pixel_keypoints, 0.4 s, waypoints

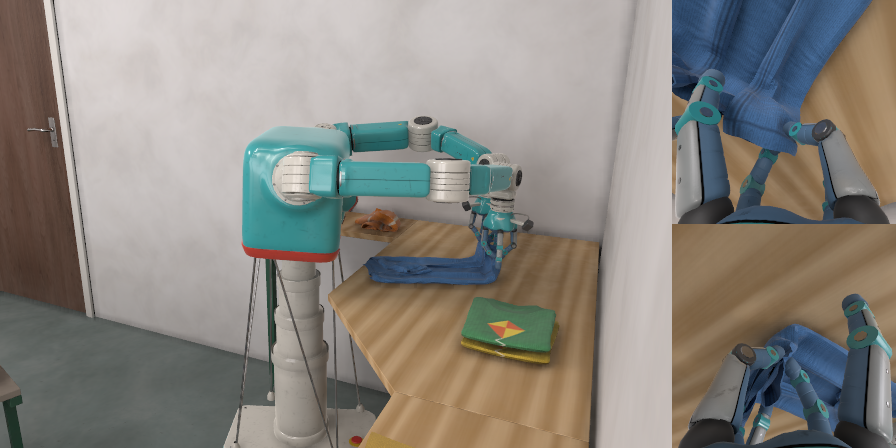R 427 84 1462, -2 96 28, -97 -8 21, 0, tips 0 -8 121, 75 0 122, 0 5 119, -75 0 122. L 427 41 1596, -5 96 29, -97 -12 20, 0, tips 0 8 121, 76 0 122, 0 -5 119, -76 0 122. Base. Camera 564, 0 -96 -28

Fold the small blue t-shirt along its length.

R640463496638529497633528496t500522484i500500499m500474478r500500500 L633443495623502495630503495t500479484i500500500m500527477r500500500 B500500500
